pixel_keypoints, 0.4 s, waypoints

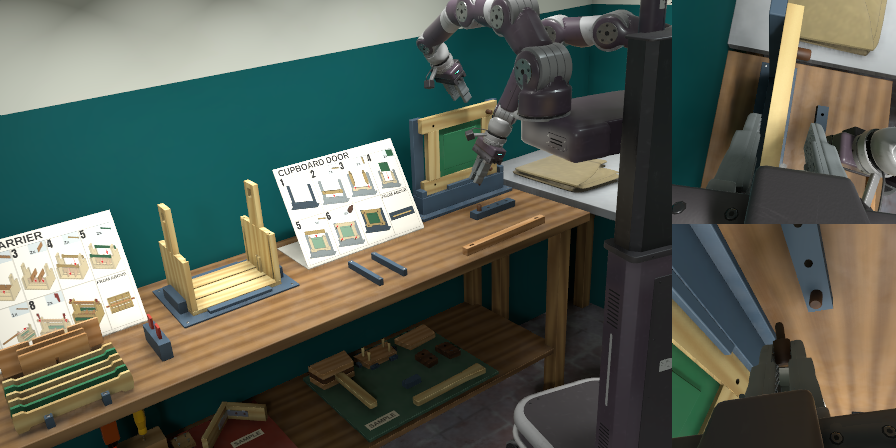R 442 -145 2094, -31 84 44, 40 54 -74, 14. L 397 -406 2112, 52 62 58, 54 28 -79, 42. Base. Camera 832, -9 -92 -38

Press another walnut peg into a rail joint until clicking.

R645387484627430492632436500 L607266500
